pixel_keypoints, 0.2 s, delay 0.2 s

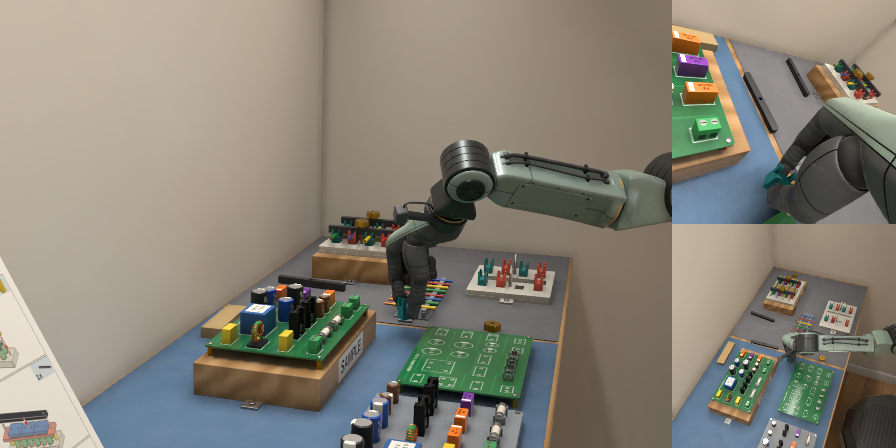R 113 127 1409, -2 98 21, -39 -20 90, 1, tips 19 41 148, 21 70 150, 8 53 81, -13 49 72. Base. Camera 1320, 2 -98 -21

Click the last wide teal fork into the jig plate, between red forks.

R589500527589610529582606524t502514496i502486496m500501495r500502496 B500500500
